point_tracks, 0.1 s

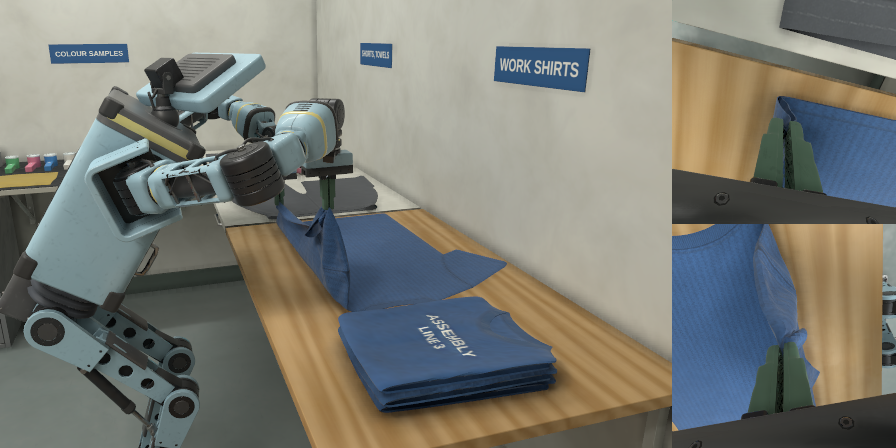R -19 -47 1373, 2 95 32, -95 11 -28, 2. L -183 -73 1888, 1 95 30, 95 -10 29, 4. Base. Camera 588, -1 -95 -30
0: (325.7, 152.2, 1.335)
1: (331.5, 202.4, 1.376)
2: (322.4, 203.4, 1.369)
10: (276.8, 163.4, 1.852)
11: (281.8, 199.8, 1.891)
12: (274.4, 200.5, 1.884)
base: (0.000, 0.000, 0.000)

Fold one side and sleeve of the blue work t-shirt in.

0: (321.6, 156.0, 1.334)
1: (327.9, 206.0, 1.376)
2: (317.8, 207.1, 1.369)
10: (275.0, 165.1, 1.851)
11: (279.4, 201.6, 1.890)
12: (273.3, 202.1, 1.884)
